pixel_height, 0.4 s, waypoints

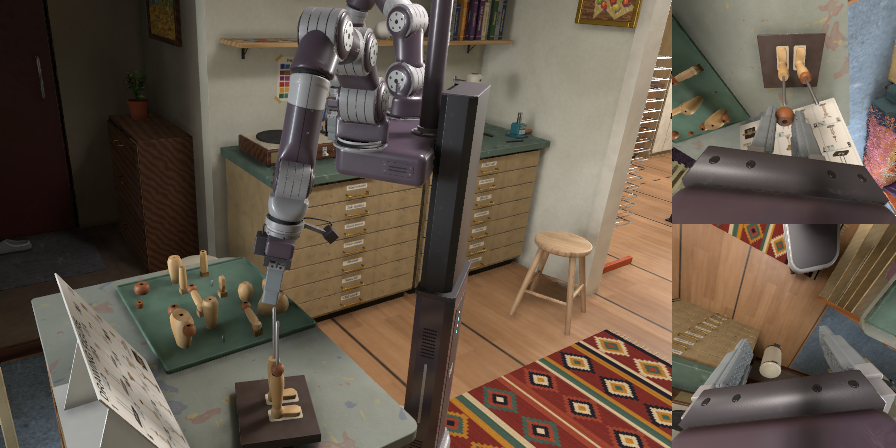R 26 440 1835, 0 100 0, -38 0 -92, 94. L -99 528 915, -16 98 -5, 3 -5 -100, 24. Base. Camera 799, 2 39 92, 100 -4 0

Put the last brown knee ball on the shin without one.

R337132359500500500500 L271297260500500500496 B500500500
